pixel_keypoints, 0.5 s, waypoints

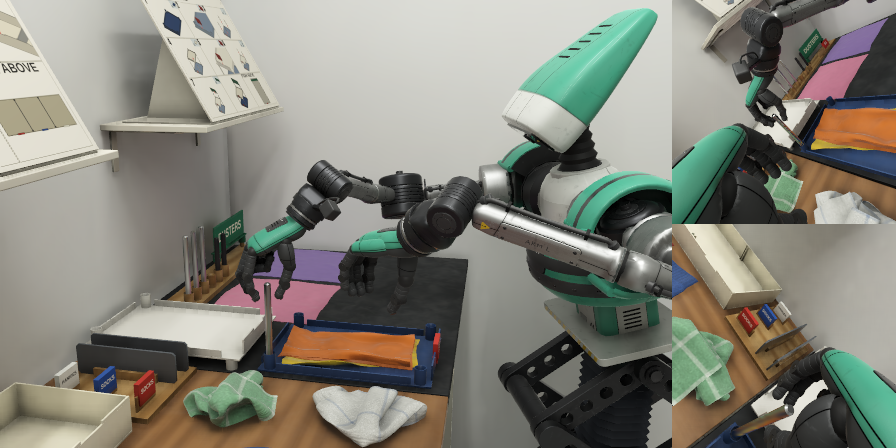R -121 119 1176, -6 97 25, -97 0 -22, 26, tips 15 26 124, 24 67 125, 6 67 125, -10 40 66, -22 39 60. L 63 104 983, -15 89 44, 62 43 -66, 41, tips 15 -19 124, 21 -75 125, 4 -75 125, -13 -75 122, -28 -77 110. Base. Camera 556, 0 -97 -25

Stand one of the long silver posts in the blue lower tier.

R435500500441598499421599501t500505500i500494500m500494500r500500501l500500501 L557496500557622498528588502t499499500i500501500m500500500r500501500l500500500 B500500500
